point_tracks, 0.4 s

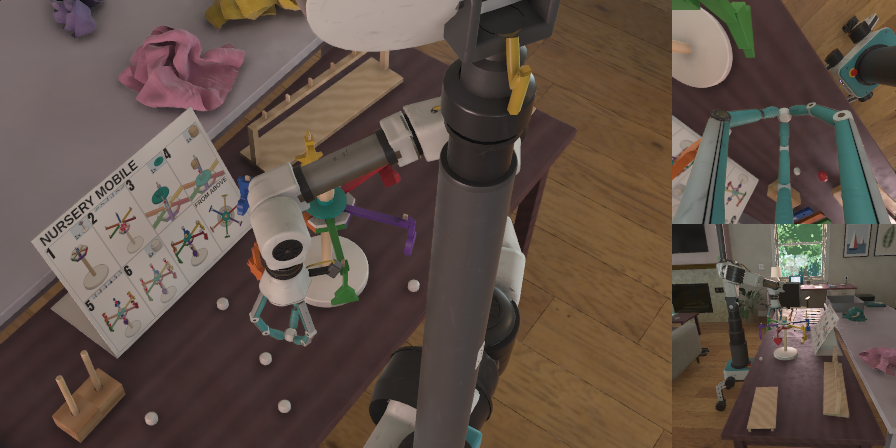R -80 189 1673, 1 61 79, -31 76 -58, 18, tips 0 -15 198, 14 7 199, -12 8 198. Base. Camera 1574, -1 -61 -79
0: (285.6, 293.7, 1.578)
1: (292.6, 322.8, 1.684)
2: (285.3, 340.6, 1.662)
3: (0.000, -0.015, 0.198)
4: (0.014, 0.007, 0.199)
5: (-0.012, 0.008, 0.198)
base: (0.000, 0.000, 0.000)

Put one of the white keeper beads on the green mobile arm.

0: (296.6, 239.8, 1.521)
1: (301.7, 277.2, 1.623)
2: (296.7, 287.7, 1.610)
3: (0.000, -0.009, 0.197)
4: (0.006, 0.002, 0.196)
5: (-0.004, 0.003, 0.196)
